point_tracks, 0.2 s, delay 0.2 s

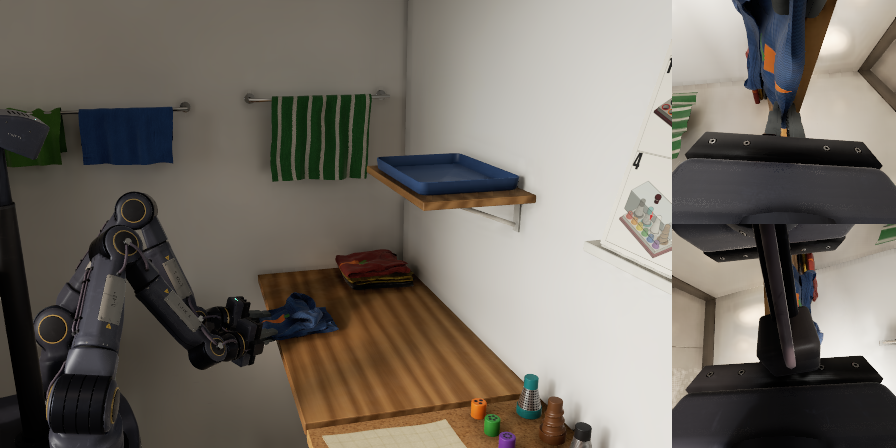R -168 290 1629, 58 -3 81, 24 -95 -21, 7. L -198 259 1738, 76 5 64, -24 95 21, 7. Base. Camera 729, -1 -96 -27
0: (238.1, 342.7, 1.532)
1: (269.4, 338.9, 1.632)
2: (271.7, 329.3, 1.627)
10: (226.3, 318.2, 1.661)
11: (263.0, 320.6, 1.741)
12: (265.1, 311.7, 1.735)
base: (0.000, 0.000, 0.000)

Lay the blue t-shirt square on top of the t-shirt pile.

0: (240.2, 326.5, 1.522)
1: (271.1, 324.5, 1.623)
2: (273.6, 315.9, 1.618)
10: (228.4, 302.4, 1.650)
11: (264.7, 306.9, 1.731)
12: (267.0, 298.9, 1.726)
